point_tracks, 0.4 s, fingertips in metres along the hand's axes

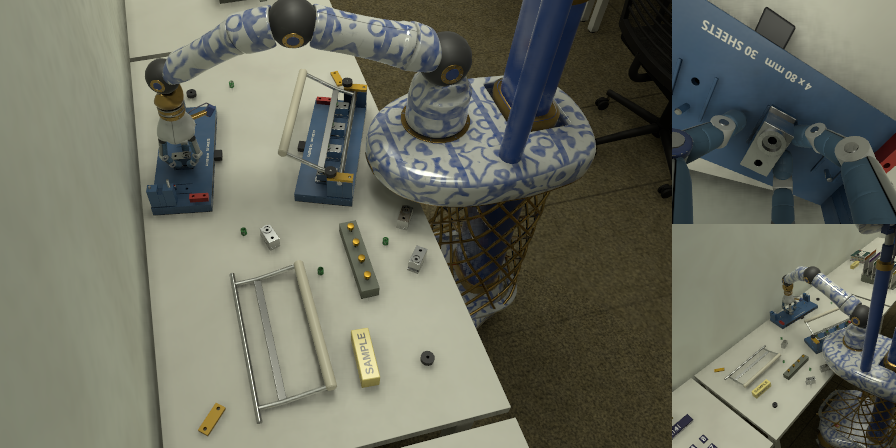R -370 -155 1533, -1 64 77, 9 77 -63, 34, tips 0 -45 147, 13 6 147, -14 6 147. Base. Camera 1158, 0 -62 -78
0: (173.8, 122.0, 1.441)
1: (183.9, 151.8, 1.550)
2: (182.6, 167.3, 1.516)
3 thumb: (0.000, -0.045, 0.147)
4 index: (0.013, 0.006, 0.147)
5 middle: (-0.014, 0.006, 0.147)
base: (0.000, 0.000, 0.000)

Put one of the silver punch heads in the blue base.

0: (171.1, 111.2, 1.417)
1: (181.5, 141.8, 1.527)
2: (180.1, 157.9, 1.492)
4 index: (0.013, 0.010, 0.146)
5 middle: (-0.013, 0.010, 0.146)
base: (0.000, 0.000, -0.001)
